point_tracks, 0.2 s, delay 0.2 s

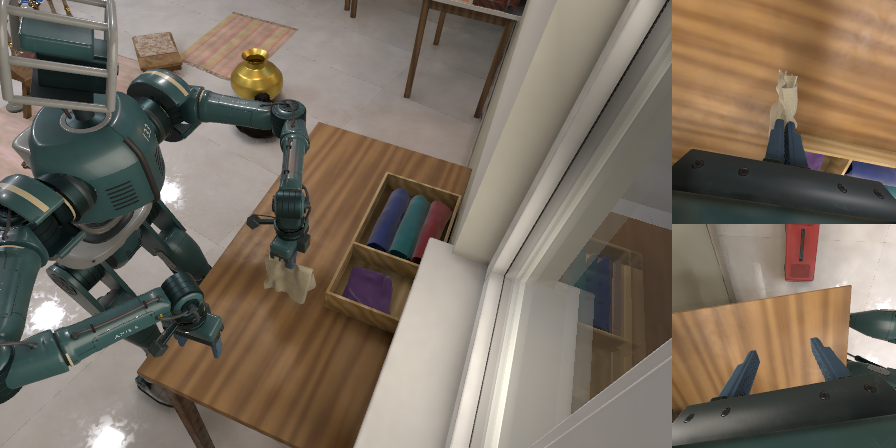R -293 262 1009, -6 65 75, -95 -27 15, 72. L -111 93 1146, -6 65 76, 38 -69 62, 3. Base. Camera 1102, 6 -65 -76
0: (189.4, 316.8, 0.918)
1: (218.5, 351.4, 1.002)
2: (179.8, 338.3, 1.016)
10: (288.9, 230.0, 1.055)
11: (291.5, 257.7, 1.153)
12: (287.3, 264.7, 1.139)
base: (0.000, 0.000, 0.000)

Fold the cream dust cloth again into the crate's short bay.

10: (291.7, 223.4, 1.027)
11: (294.1, 252.4, 1.126)
12: (289.7, 259.5, 1.111)
